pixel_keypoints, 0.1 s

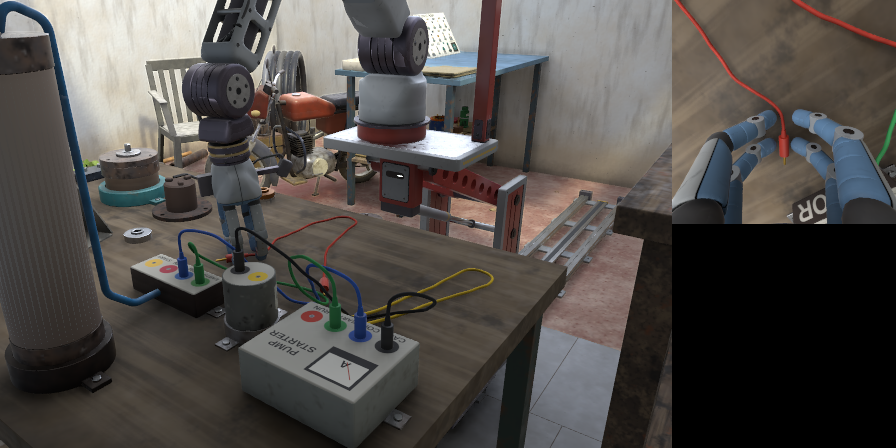R -141 41 910, 9 91 40, 35 34 -87, 17, tips 18 -15 146, 18 17 146, -18 16 147, -18 -17 146. Camera 395, -1 -93 -38

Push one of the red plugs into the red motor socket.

R398435502409536498413546505t500505500i500496500m500495500r500504500
